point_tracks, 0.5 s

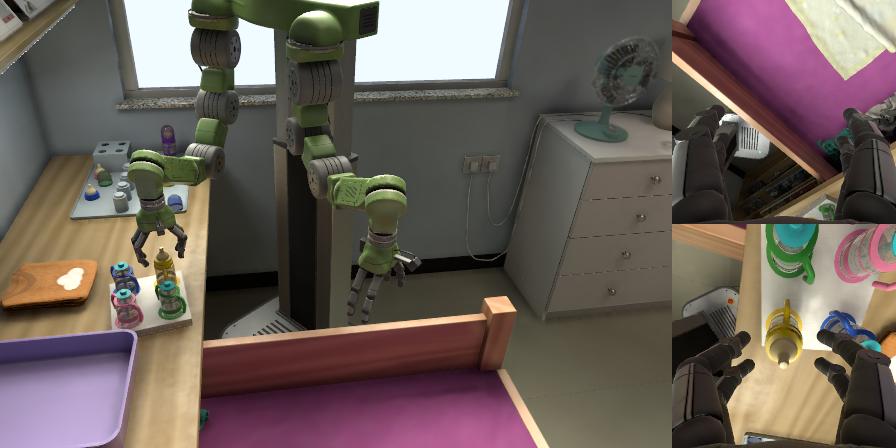R -459 80 1436, -3 84 54, -90 22 -39, 73, tips 18 -44 147, 18 45 147, -18 45 146, -18 -44 146. L 90 159 1205, -3 84 54, -58 43 -69, 126, tips 18 74 147, 18 -74 147, -18 -74 147, -18 74 147. Base. Camera 977, 3 -84 -54
0: (154.1, 214.6, 1.371)
1: (178.8, 249.2, 1.454)
2: (142.8, 257.6, 1.418)
3: (0.018, -0.044, 0.147)
4: (0.018, 0.045, 0.147)
5: (-0.018, 0.045, 0.146)
6: (-0.018, -0.044, 0.146)
10: (379.8, 250.7, 1.140)
11: (357.6, 312.7, 1.155)
12: (392.7, 278.4, 1.256)
13: (0.018, 0.074, 0.147)
14: (0.018, -0.074, 0.147)
15: (-0.018, -0.074, 0.147)
16: (-0.018, 0.074, 0.147)
base: (0.000, 0.000, 0.000)

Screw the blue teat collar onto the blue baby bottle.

0: (136.4, 192.6, 1.399)
1: (159.7, 226.4, 1.487)
2: (127.1, 236.7, 1.440)
3: (0.018, -0.042, 0.147)
4: (0.018, 0.043, 0.147)
5: (-0.018, 0.043, 0.147)
6: (-0.018, -0.043, 0.147)
10: (379.8, 250.7, 1.141)
11: (357.6, 312.6, 1.155)
12: (392.7, 278.4, 1.256)
